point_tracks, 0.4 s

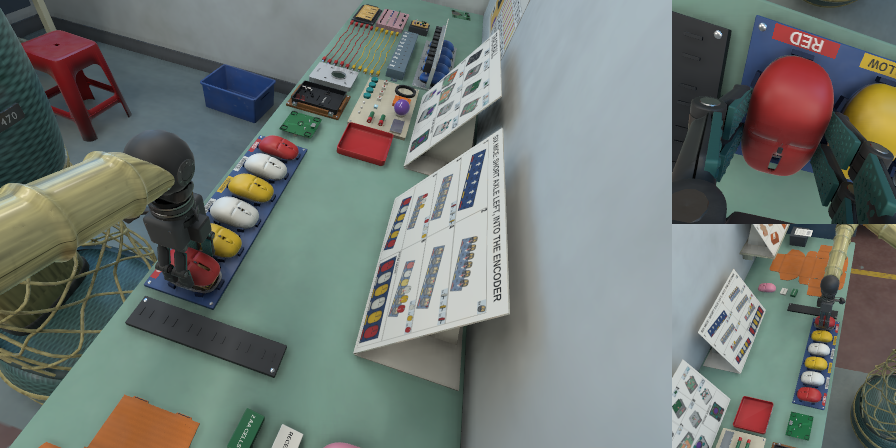R -266 67 655, -13 65 75, 28 -70 65, 62. Camera 632, 13 -65 -75
0: (175.6, 216.4, 0.565)
1: (176.0, 278.0, 0.628)
2: (200.9, 243.2, 0.682)

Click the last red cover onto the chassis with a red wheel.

0: (177.8, 224.5, 0.580)
1: (180.6, 281.8, 0.647)
2: (201.4, 251.4, 0.694)
